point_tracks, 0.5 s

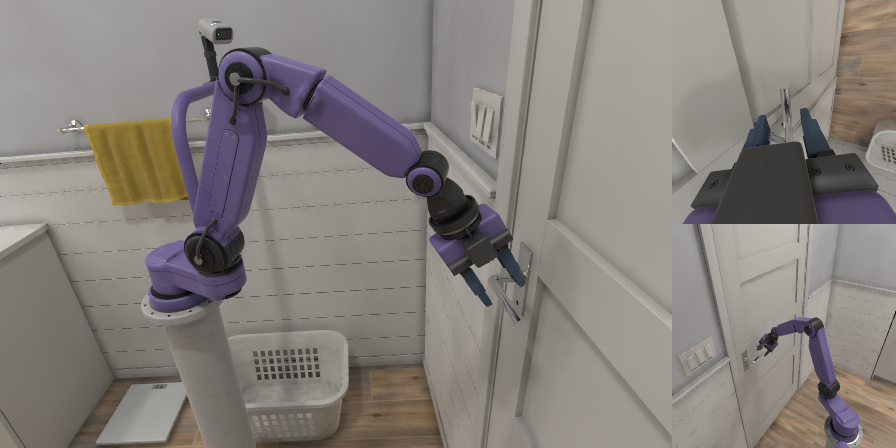R 247 94 581, 58 74 33, -81 56 17, 46. Camera 1416, -9 -90 -43
0: (460.6, 226.1, 0.541)
1: (517.4, 273.1, 0.575)
2: (479.2, 296.2, 0.586)

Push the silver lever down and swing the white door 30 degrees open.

0: (481.3, 261.3, 0.552)
1: (535.7, 306.5, 0.585)
2: (495.8, 325.6, 0.602)
